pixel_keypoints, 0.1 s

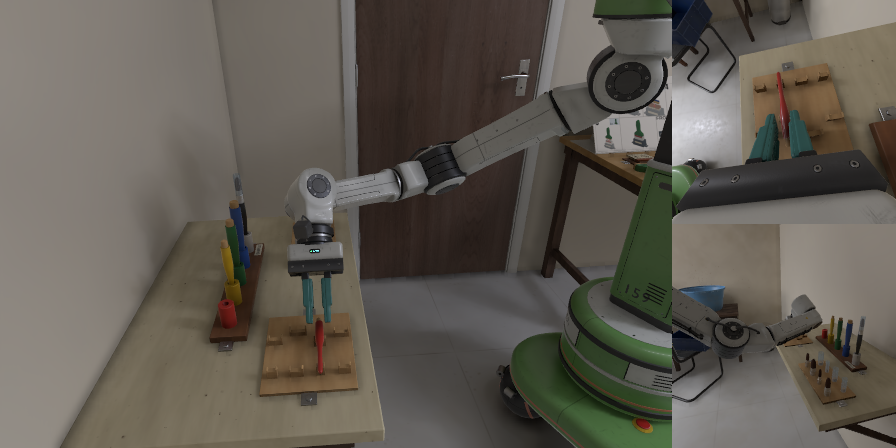R -30 156 734, 6 96 -27, -100 6 -3, 19. Camera 526, -4 -89 -46

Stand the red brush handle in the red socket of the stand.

R479545510488646510476647510
